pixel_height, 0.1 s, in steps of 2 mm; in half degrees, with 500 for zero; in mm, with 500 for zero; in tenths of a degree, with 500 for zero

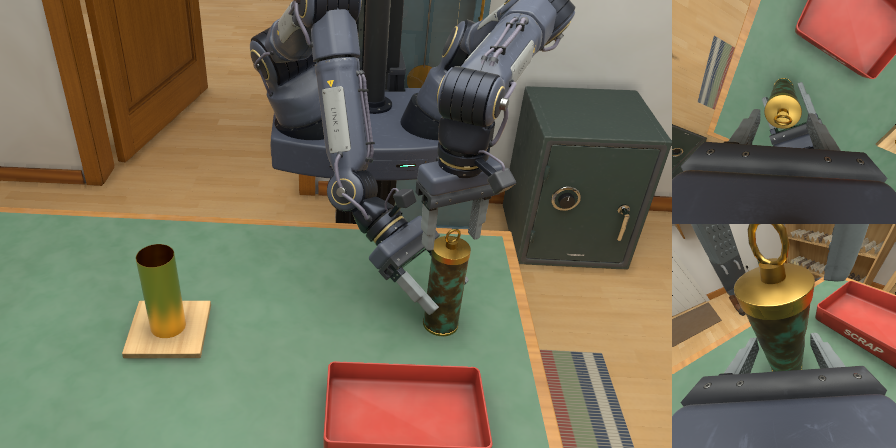R 181 713 799, 66 47 -59, -67 0 -74, 75. L 179 600 800, 0 100 0, -94 0 -35, 67. Base. Camera 1623, 1 59 81, 100 -1 0

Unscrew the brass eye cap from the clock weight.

R444291455500500500500 L451236509500519500500 B500500500
